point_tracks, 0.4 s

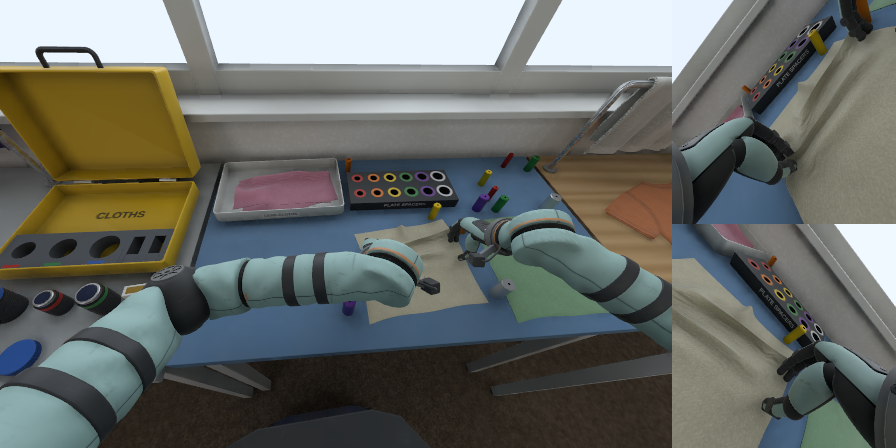R 274 53 569, -4 61 79, -11 -79 60, 34, tips 13 16 105, 18 63 105, 4 63 105. L 71 95 536, -3 61 79, 6 79 -60, 0, tips 13 -35 103, 18 -47 104, 4 -47 104. Base. Head -8 38. Camera 492, 3 -61 -79
0: (483.2, 212.3, 0.474)
1: (461.4, 256.8, 0.553)
2: (451.8, 236.4, 0.585)
3: (0.013, 0.016, 0.105)
4: (0.018, 0.063, 0.105)
5: (0.004, 0.063, 0.105)
10: (378.0, 235.6, 0.441)
11: (369.2, 271.9, 0.530)
12: (367.8, 263.4, 0.542)
13: (0.013, -0.035, 0.103)
14: (0.018, -0.047, 0.104)
15: (0.004, -0.047, 0.104)
base: (0.000, 0.000, 0.000)
head: (-0.141, 0.663)

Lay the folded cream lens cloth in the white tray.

0: (480.7, 213.6, 0.479)
1: (460.0, 257.7, 0.558)
2: (450.3, 237.4, 0.590)
3: (0.013, 0.015, 0.105)
10: (377.9, 235.6, 0.441)
11: (369.1, 272.0, 0.530)
12: (367.8, 263.5, 0.542)
13: (0.013, -0.039, 0.102)
14: (0.018, -0.044, 0.103)
15: (0.004, -0.048, 0.104)
head: (-0.143, 0.664)
